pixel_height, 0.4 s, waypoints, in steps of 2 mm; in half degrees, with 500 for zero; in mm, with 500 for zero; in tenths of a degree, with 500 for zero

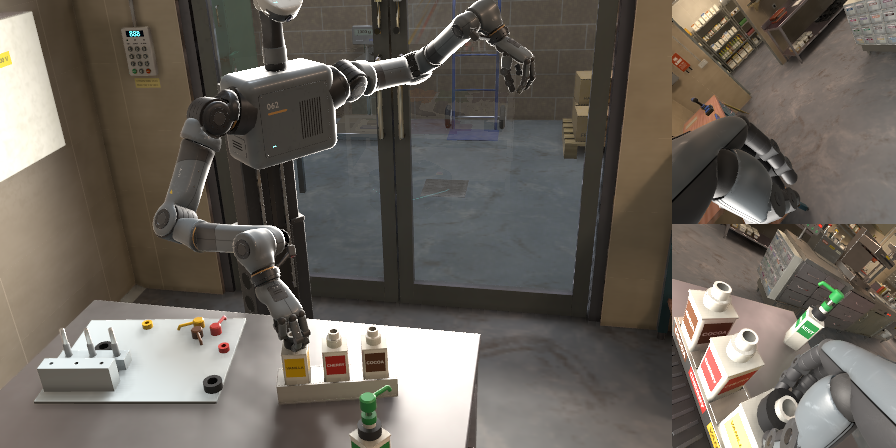R -157 881 1266, 1 100 1, 54 0 -84, 36, tips 16 20 124, 26 73 125, 6 72 124, -13 41 58. L 463 526 1893, 0 100 0, -87 0 49, 5, tips 17 -36 124, 24 -57 125, 6 -57 125, -13 -40 67. Base. Camera 1906, -3 43 90, 100 7 0

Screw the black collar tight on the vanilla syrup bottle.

R292338512500597501486t503527493i499485497m500488496r500500499 L516087690500500500501t500500500i500500500m500500500r500500500 B500500500
